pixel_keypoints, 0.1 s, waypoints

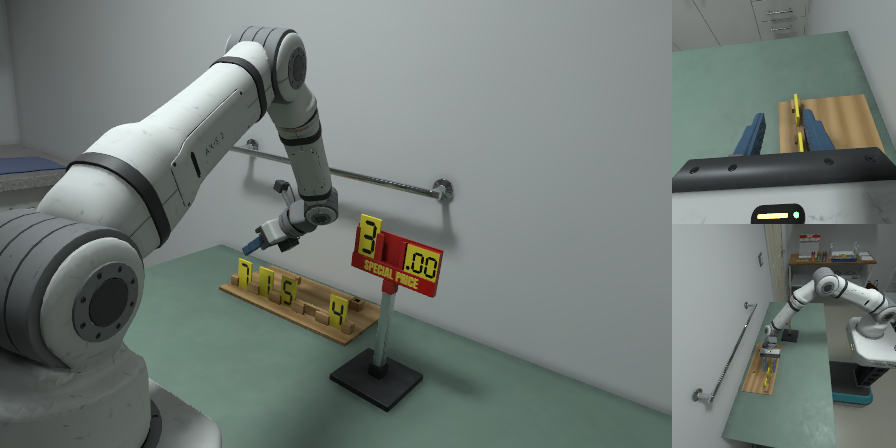R -187 55 1098, -70 43 57, 55 -18 81, 46. Base. Camera 540, 10 -95 -30

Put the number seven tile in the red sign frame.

R449506510407543510426533509 B500500500
